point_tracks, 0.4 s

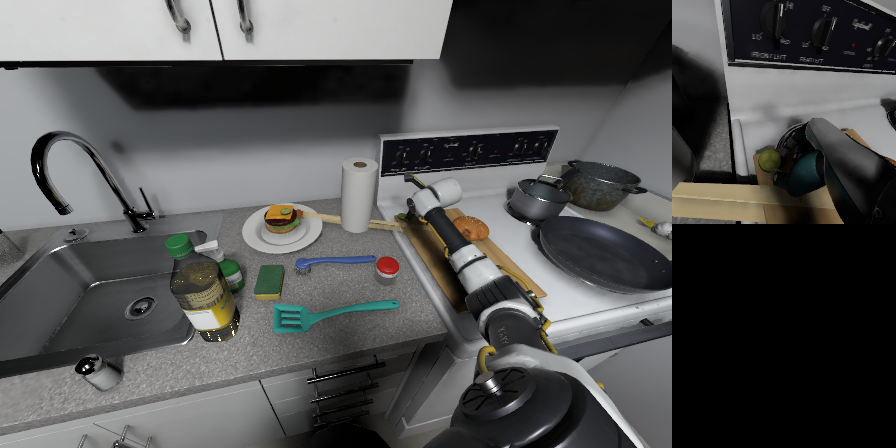R 257 -30 865, -34 61 72, 46 -55 69, 11, tips 15 28 124, 15 65 125, 6 44 74, -10 40 66, -21 39 60. Base. Head -33 37. Camera 551, 1 -78 -63
0: (428.7, 190.7, 0.779)
1: (406.6, 216.9, 0.854)
2: (408.8, 212.2, 0.876)
3: (0.015, 0.028, 0.124)
4: (0.015, 0.065, 0.125)
5: (0.006, 0.044, 0.074)
6: (-0.010, 0.040, 0.066)
7: (-0.021, 0.039, 0.060)
base: (0.000, 0.000, 0.000)
head: (-0.576, 0.646)

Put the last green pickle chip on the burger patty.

0: (426.8, 190.4, 0.781)
1: (404.8, 216.7, 0.855)
2: (407.2, 211.9, 0.878)
3: (0.016, 0.028, 0.125)
